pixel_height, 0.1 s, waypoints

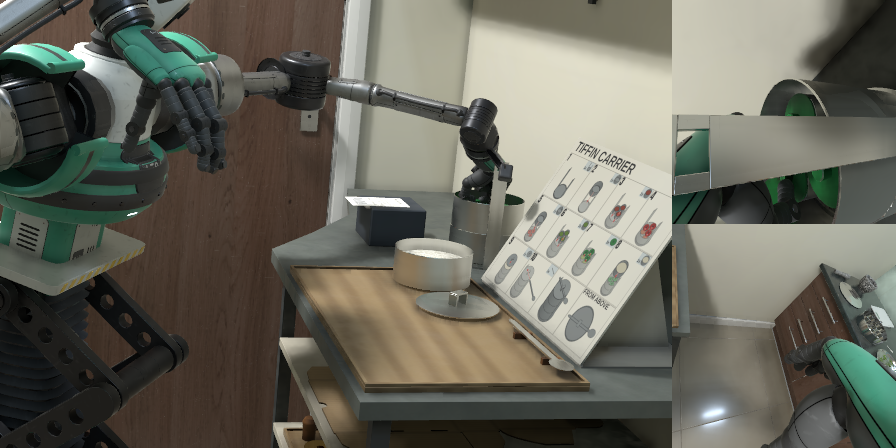R -163 223 1224, -1 100 1, 89 1 -46, 96, tips 15 -12 123, 21 106 124, 4 106 125, -13 107 122, -28 104 102. L 299 433 2080, -34 83 45, -84 -5 -55, 2, tips 17 -33 107, 19 -57 107, 7 -44 66, -10 -42 58, -22 -41 52. Base. Camera 535, 2 23 97, 100 -8 0

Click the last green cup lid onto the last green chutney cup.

R172150311i500500500r500500500 L471209088500500500498t501498499i501503499m500500500r500500500l501500499 B500500500
